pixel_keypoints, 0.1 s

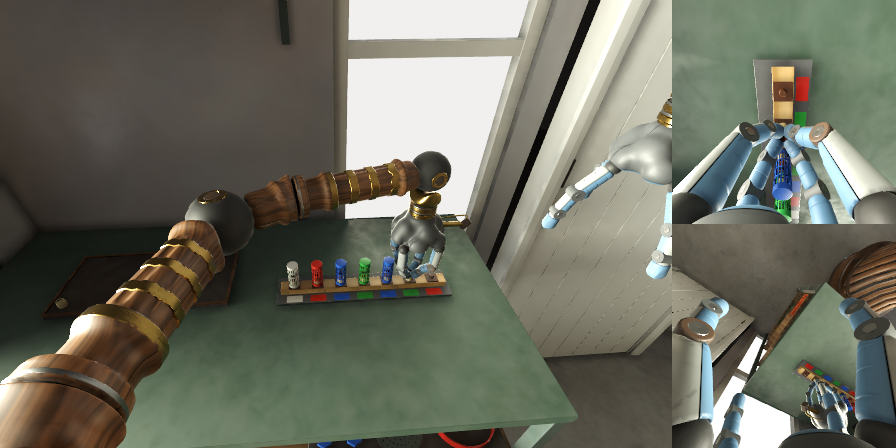R 496 0 574, 0 80 61, -99 -6 8, 195, tips 0 -110 179, 109 0 179, 0 109 179, -109 0 179. L 191 117 831, 0 79 61, 76 40 -52, 6, tips 0 12 179, 13 1 179, 0 -14 179, -13 0 179. Base. Camera 662, 0 -79 -61

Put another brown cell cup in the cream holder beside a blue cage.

R817407500t500500500r500500500 L580513501577570503571565498t500492495i489501494m501513493r512499494 B500500500
